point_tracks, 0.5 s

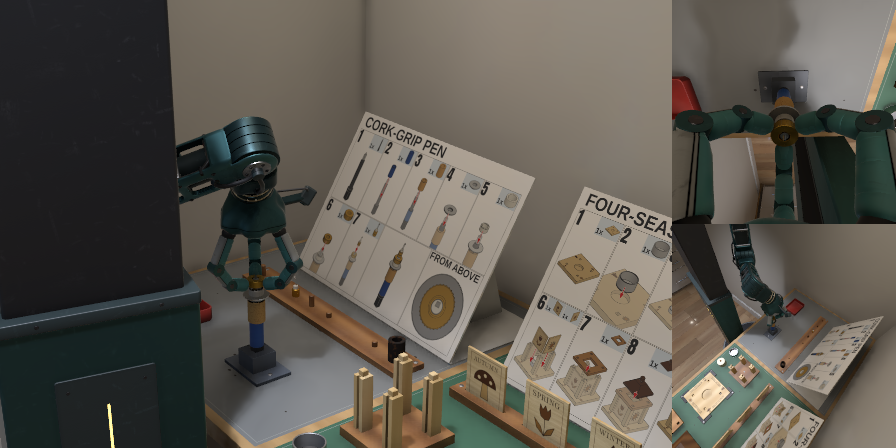R -114 90 1499, 0 93 38, 9 38 -92, 25, tips 0 -20 136, 18 10 136, -18 10 136. Base. Camera 1584, 0 -93 -38
0: (252.1, 207.6, 1.453)
1: (254.7, 279.4, 1.519)
2: (255.2, 293.0, 1.478)
3: (0.000, -0.020, 0.136)
4: (0.018, 0.010, 0.136)
5: (-0.018, 0.010, 0.136)
base: (0.000, 0.000, 0.000)

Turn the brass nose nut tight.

0: (252.7, 208.4, 1.452)
1: (260.2, 283.7, 1.508)
2: (249.2, 290.0, 1.488)
3: (0.000, -0.013, 0.133)
4: (0.009, 0.005, 0.131)
5: (-0.010, 0.005, 0.132)
base: (0.000, 0.000, 0.001)
